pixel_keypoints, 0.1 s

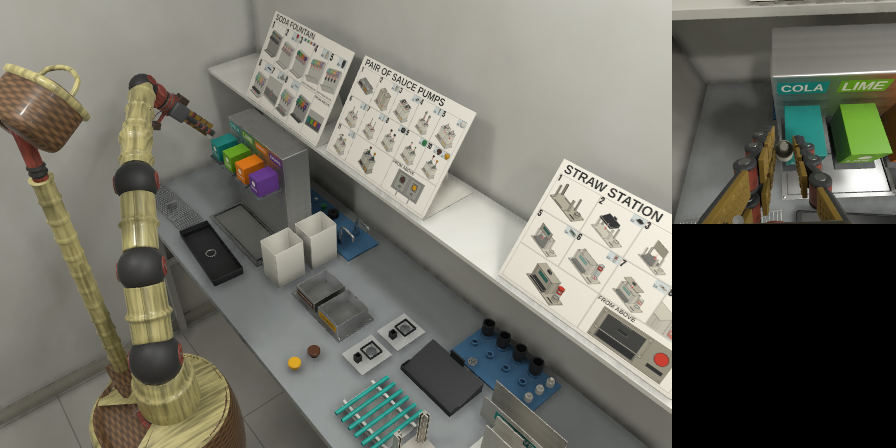R -435 -320 1948, 52 33 79, 61 50 -61, 20. Base. Camera 1398, -2 -76 -65

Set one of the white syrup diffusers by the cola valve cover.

R346333499370355497374360500 B500500500
